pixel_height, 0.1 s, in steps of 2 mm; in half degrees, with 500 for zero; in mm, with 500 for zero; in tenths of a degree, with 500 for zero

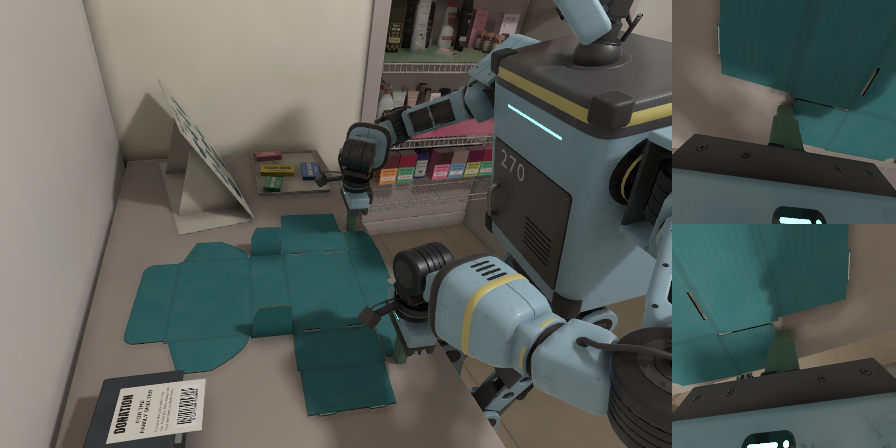R 82 587 848, 0 100 2, -19 -2 98, 0. L 161 587 448, 0 100 -1, -21 1 98, 0. Base. Camera 1459, 4 56 82, 100 -7 0

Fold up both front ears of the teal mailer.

R350226436499500500500 L398347440506500502500 B500500500
